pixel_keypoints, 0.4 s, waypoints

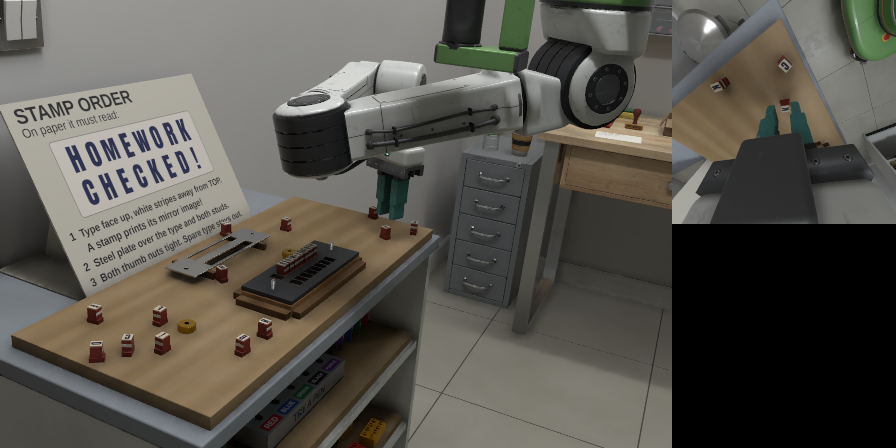R 97 -26 1254, -6 93 35, 65 31 -70, 21. Base. Camera 487, 7 -93 -35

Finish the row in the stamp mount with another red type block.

R558401507544491508559502507 B500500500
